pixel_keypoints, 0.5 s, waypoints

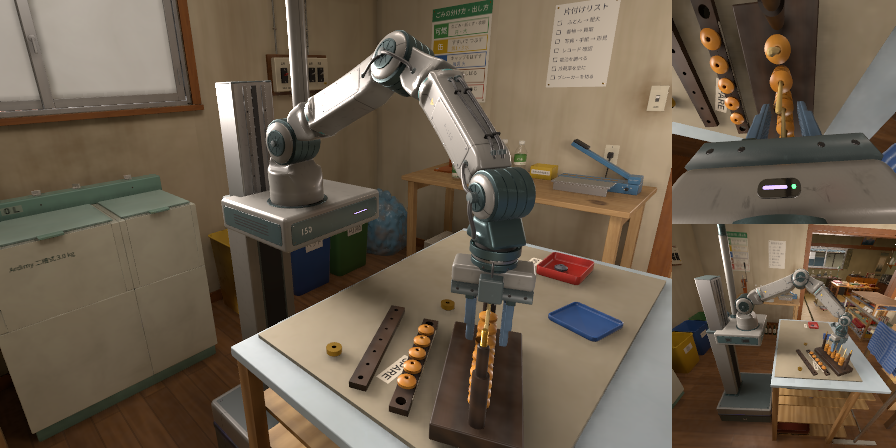R 234 170 630, 4 94 33, 92 9 -38, 38. Base. Camera 489, -4 -94 -33

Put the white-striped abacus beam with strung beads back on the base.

R657476459 B500500500
